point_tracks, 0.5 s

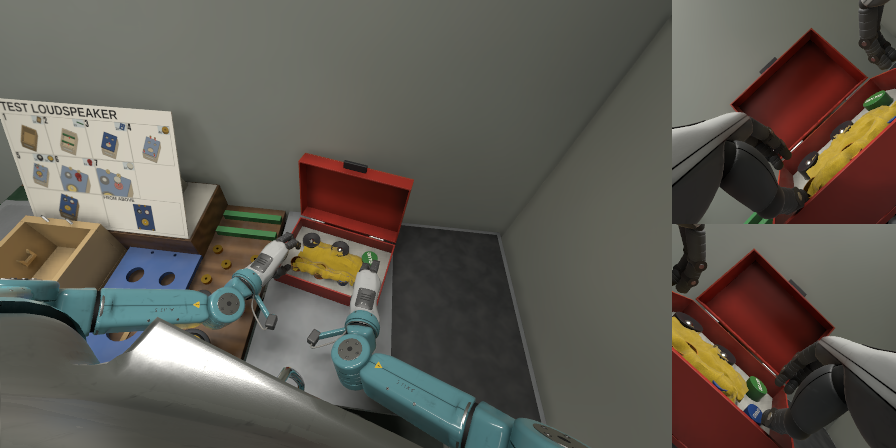R 72 136 702, 17 4 98, 23 -97 1, 32, tips 15 24 124, 21 71 125, 4 71 125. L -112 82 746, 26 8 96, -36 93 2, 39, tips 15 -20 125, 21 -76 126, 4 -72 125. Base. Head 24 53. Camera 719, 0 -61 -79
0: (361.6, 290.1, 0.584)
1: (363.2, 291.9, 0.702)
2: (368.2, 270.3, 0.703)
3: (0.015, 0.024, 0.124)
4: (0.021, 0.071, 0.125)
5: (0.004, 0.071, 0.125)
10: (266.5, 257.6, 0.630)
11: (285.6, 267.1, 0.746)
12: (294.2, 244.8, 0.745)
13: (0.015, -0.020, 0.125)
14: (0.021, -0.076, 0.126)
15: (0.004, -0.072, 0.125)
base: (0.000, 0.000, 0.000)
head: (0.413, 0.919)

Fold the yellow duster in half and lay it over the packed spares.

0: (361.5, 290.1, 0.584)
1: (363.0, 292.6, 0.702)
2: (368.3, 269.6, 0.703)
3: (0.015, 0.022, 0.124)
4: (0.021, 0.072, 0.125)
5: (0.004, 0.072, 0.125)
10: (266.2, 257.9, 0.631)
11: (284.7, 268.6, 0.747)
12: (294.5, 243.1, 0.745)
13: (0.015, -0.014, 0.124)
14: (0.021, -0.077, 0.126)
15: (0.004, -0.077, 0.125)
head: (0.411, 0.919)
